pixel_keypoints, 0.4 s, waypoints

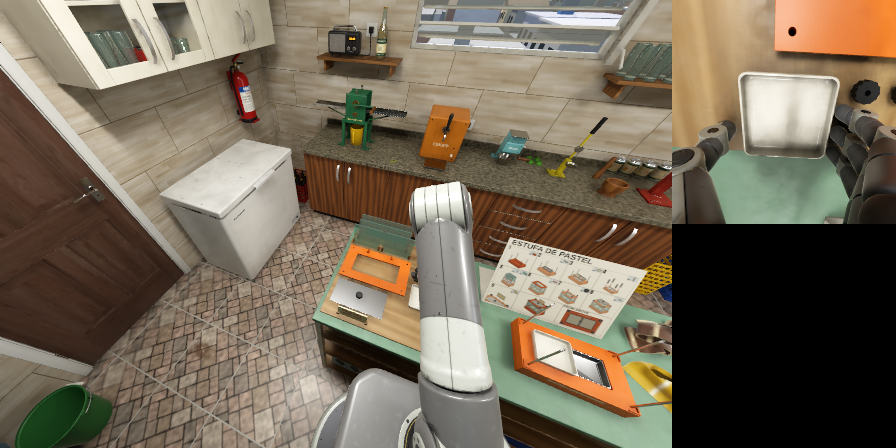R 387 316 941, -1 70 71, 37 -66 66, 120, tips 0 -73 176, 30 70 178, 0 70 178, -30 70 178. Base. Camera 934, 0 -70 -72

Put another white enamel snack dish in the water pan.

R599590504589632509591593500t500506500i500495500m500496500r500497500 B500500500
